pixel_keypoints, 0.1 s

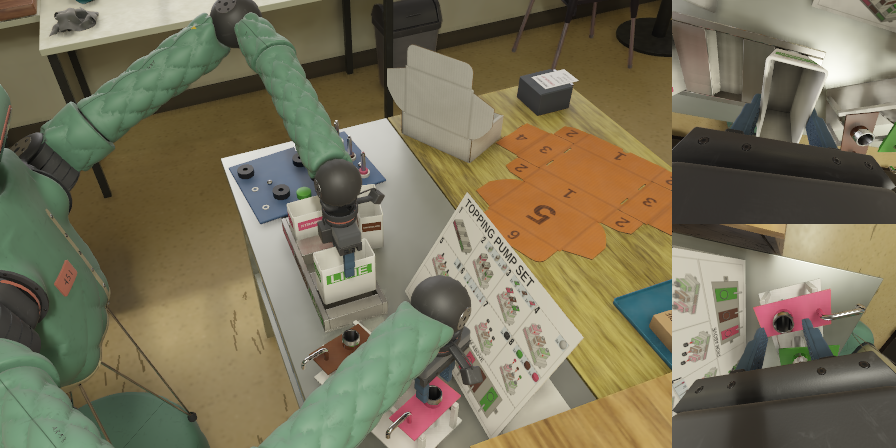R 167 272 1075, 6 73 68, -74 49 -46, 49. L 17 75 1312, 6 73 68, 32 63 -71, 57. Camera 1082, -6 -73 -68

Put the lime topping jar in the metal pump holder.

R600673500 L504491502513572503502537500
